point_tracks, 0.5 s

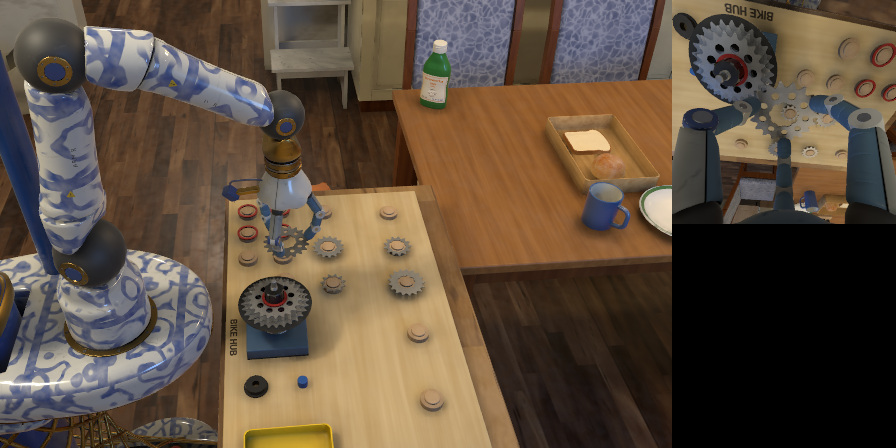R -87 21 1202, -1 75 66, 26 -64 72, 61, tips 0 -37 147, 34 20 147, -33 20 147. Base. Camera 995, 1 -75 -66
0: (283.0, 181.5, 1.123)
1: (278.3, 250.0, 1.173)
2: (292.7, 220.4, 1.232)
3: (0.000, -0.037, 0.147)
4: (0.034, 0.020, 0.147)
5: (-0.033, 0.020, 0.147)
base: (0.000, 0.000, 0.000)

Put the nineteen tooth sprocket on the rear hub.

0: (269.1, 221.9, 1.075)
1: (265.9, 288.6, 1.130)
2: (278.7, 261.9, 1.178)
3: (0.000, -0.021, 0.142)
4: (0.015, 0.009, 0.140)
5: (-0.015, 0.008, 0.140)
